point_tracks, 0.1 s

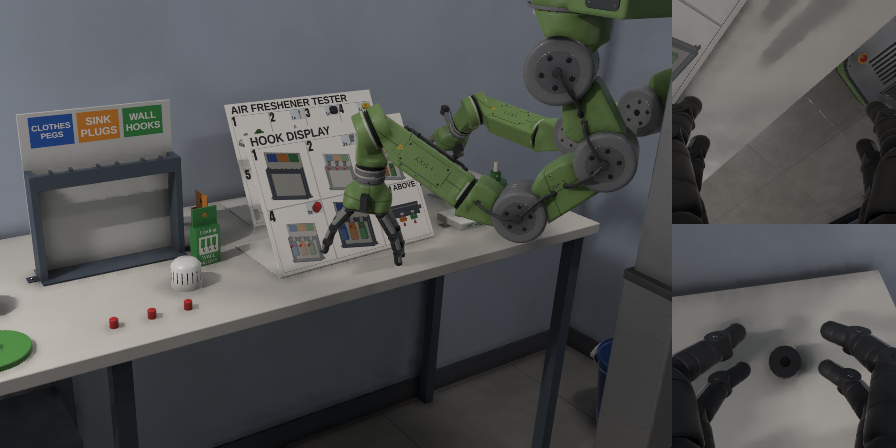R 274 -187 2147, -32 39 86, 91 -14 40, 59, tips 18 -38 147, 18 37 146, -18 38 147, -18 -38 146. L 54 51 1527, -7 90 43, 97 15 -17, 126, tips 18 74 147, 18 -74 147, -18 -74 147, -18 74 147. Base. Camera 691, 3 -93 -37
0: (452.2, 135.0, 2.044)
1: (420.6, 157.6, 2.131)
2: (444.8, 154.7, 2.163)
3: (0.018, -0.038, 0.147)
4: (0.018, 0.037, 0.146)
5: (-0.018, 0.038, 0.147)
6: (-0.018, -0.038, 0.146)
10: (367.1, 193.3, 1.476)
11: (398.3, 254.5, 1.515)
12: (326.4, 242.9, 1.540)
13: (0.018, 0.074, 0.147)
14: (0.018, -0.074, 0.147)
15: (-0.018, -0.074, 0.147)
16: (-0.018, 0.074, 0.147)
base: (0.000, 0.000, 0.000)

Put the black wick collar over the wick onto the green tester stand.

0: (451.7, 136.5, 2.047)
1: (420.3, 159.0, 2.134)
2: (444.2, 156.2, 2.166)
3: (0.018, -0.036, 0.147)
4: (0.018, 0.036, 0.146)
5: (-0.018, 0.036, 0.147)
6: (-0.018, -0.036, 0.146)
10: (367.0, 193.3, 1.476)
11: (398.2, 254.6, 1.515)
12: (326.3, 242.9, 1.540)
